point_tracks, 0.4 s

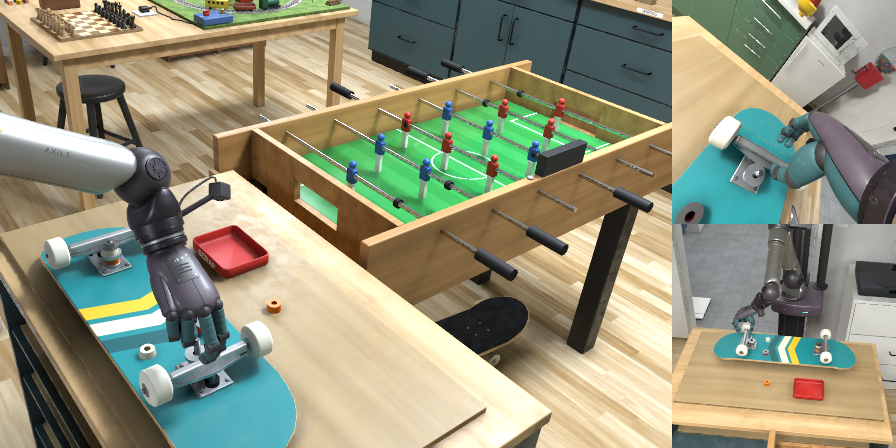R -184 160 953, -6 86 51, 62 43 -65, 34, tips 15 23 124, 24 71 125, 6 71 125, -10 40 66, -22 39 60. Camera 774, 6 -85 -52
0: (195.7, 268.1, 0.891)
1: (190.3, 330.0, 0.970)
2: (209.7, 351.4, 0.935)
3: (0.015, 0.023, 0.124)
4: (0.024, 0.071, 0.125)
5: (0.006, 0.071, 0.125)
6: (-0.010, 0.040, 0.066)
7: (-0.022, 0.039, 0.060)

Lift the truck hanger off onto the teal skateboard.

0: (195.6, 283.8, 0.902)
1: (191.9, 345.9, 0.978)
2: (207.5, 363.2, 0.950)
3: (0.015, 0.029, 0.124)
4: (0.024, 0.066, 0.125)
5: (0.006, 0.066, 0.125)
6: (-0.010, 0.040, 0.065)
7: (-0.022, 0.039, 0.059)
